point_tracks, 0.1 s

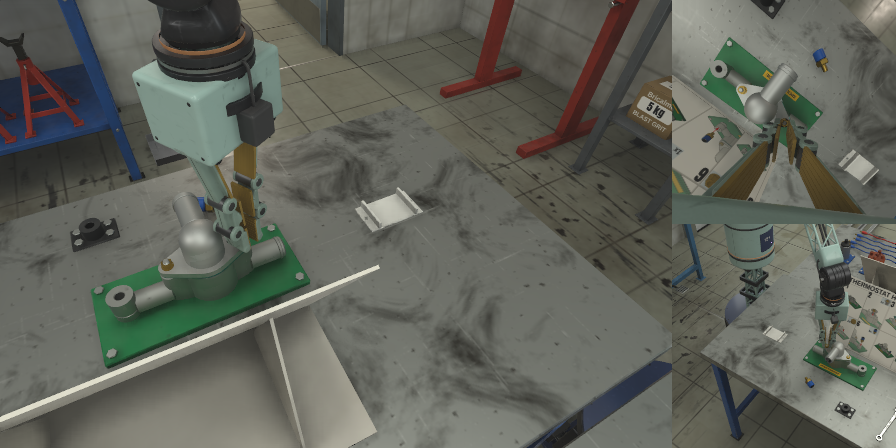R -124 7 592, -1 68 73, 53 -62 59, 12. Camera 538, 2 -68 -73
0: (227.5, 157.5, 0.504)
1: (234.3, 236.0, 0.583)
2: (249.8, 221.2, 0.601)

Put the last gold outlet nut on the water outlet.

0: (229.1, 158.5, 0.505)
1: (231.3, 240.8, 0.578)
2: (254.1, 219.1, 0.606)
